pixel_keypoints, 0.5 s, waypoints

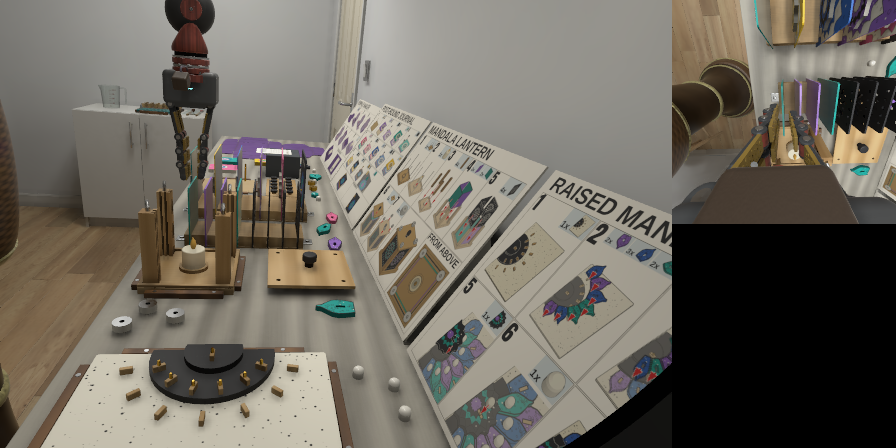R -277 -108 841, -9 94 34, 99 4 16, 16. Base. Camera 359, 9 -94 -34

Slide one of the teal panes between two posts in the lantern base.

R357345514349437514368438513 B500500500
